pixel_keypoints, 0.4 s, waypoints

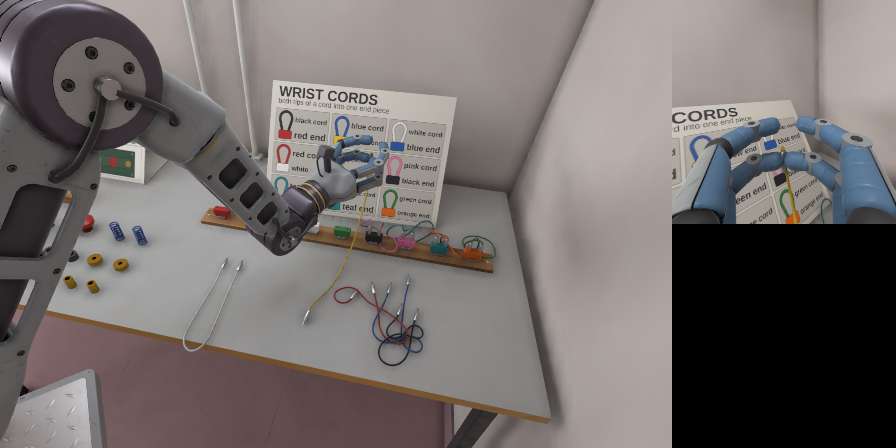R 72 -144 749, 69 -59 42, 72 50 -48, 16, tips 18 -11 141, 18 21 144, -18 8 131, -18 -9 131. Camera 622, 3 -74 -67

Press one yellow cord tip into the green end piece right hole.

R484496570519449578529459583t500500500i500500500m500474479r500527479
